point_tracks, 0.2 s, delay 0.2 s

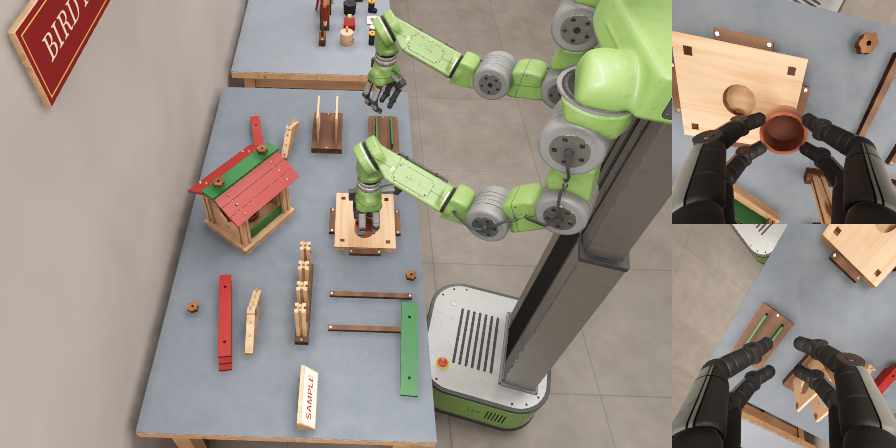R 136 -363 1641, -1 63 78, -81 45 -38, 22, tips 18 -19 147, 18 19 146, -18 19 146, -18 -19 147. L 79 -3 1479, -2 63 77, 13 77 -62, 39, tips 19 27 146, 18 -28 146, -18 -27 146, -18 26 146. Base. Camera 1254, 1 -62 -78
0: (383.3, 69.3, 1.547)
1: (385.4, 100.3, 1.649)
2: (374.6, 105.4, 1.633)
3: (0.018, -0.019, 0.147)
4: (0.018, 0.019, 0.146)
5: (-0.018, 0.019, 0.146)
6: (-0.018, -0.019, 0.147)
10: (366.9, 192.1, 1.386)
11: (365.6, 230.2, 1.461)
12: (362.2, 213.7, 1.497)
13: (0.019, 0.027, 0.146)
14: (0.018, -0.028, 0.146)
15: (-0.018, -0.027, 0.146)
16: (-0.018, 0.026, 0.146)
base: (0.000, 0.000, 0.000)

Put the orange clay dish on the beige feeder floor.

0: (383.3, 69.0, 1.547)
1: (385.4, 100.1, 1.648)
2: (374.6, 105.2, 1.633)
4: (0.018, 0.019, 0.147)
5: (-0.018, 0.019, 0.147)
10: (368.5, 177.7, 1.454)
11: (365.7, 212.8, 1.534)
12: (365.4, 201.0, 1.562)
13: (0.018, 0.010, 0.142)
14: (0.018, -0.004, 0.138)
15: (-0.018, -0.005, 0.139)
16: (-0.018, 0.005, 0.139)
